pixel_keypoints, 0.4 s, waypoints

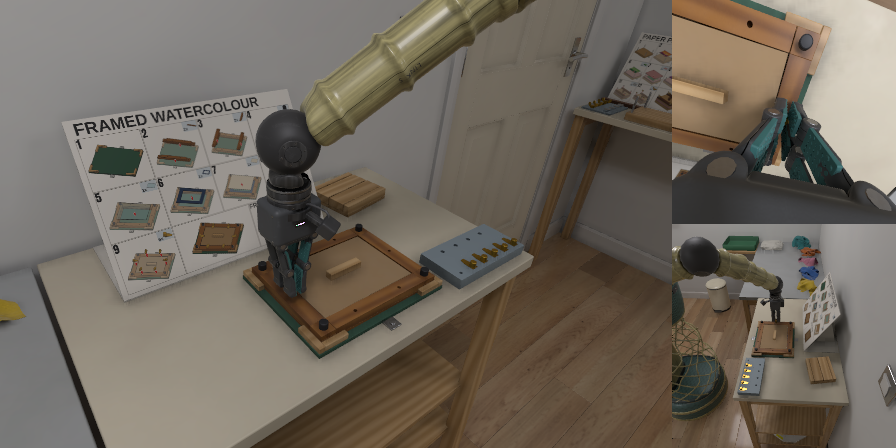R -74 88 713, -5 85 52, -78 30 -55, 6. Camera 1316, 5 -85 -52

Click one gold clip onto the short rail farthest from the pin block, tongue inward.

R454484502462575504446584500
